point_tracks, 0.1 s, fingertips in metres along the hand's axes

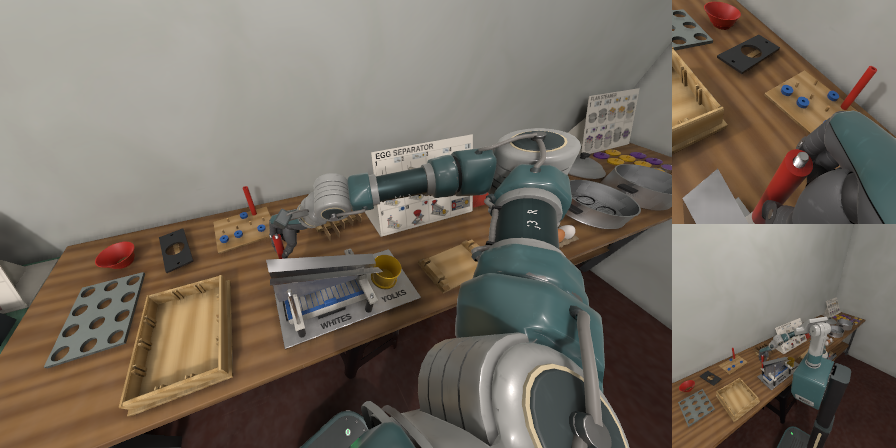R -137 67 564, -22 83 51, -75 -48 46, 5, tips 16 32 124, 16 60 125, 6 45 62, -10 43 56, -22 42 51. Base. Head -35 45. Camera 626, 0 -70 -71
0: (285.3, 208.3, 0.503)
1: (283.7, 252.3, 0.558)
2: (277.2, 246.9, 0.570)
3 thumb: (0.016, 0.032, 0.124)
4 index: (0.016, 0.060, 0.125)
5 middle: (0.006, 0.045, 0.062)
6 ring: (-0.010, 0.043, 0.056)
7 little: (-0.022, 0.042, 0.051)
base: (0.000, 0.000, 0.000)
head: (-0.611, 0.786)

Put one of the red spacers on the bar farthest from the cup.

0: (285.8, 211.7, 0.509)
1: (283.9, 254.0, 0.567)
2: (278.9, 249.8, 0.576)
3 thumb: (0.017, 0.048, 0.119)
4 index: (0.018, 0.045, 0.119)
5 middle: (0.006, 0.045, 0.063)
7 little: (-0.021, 0.041, 0.051)
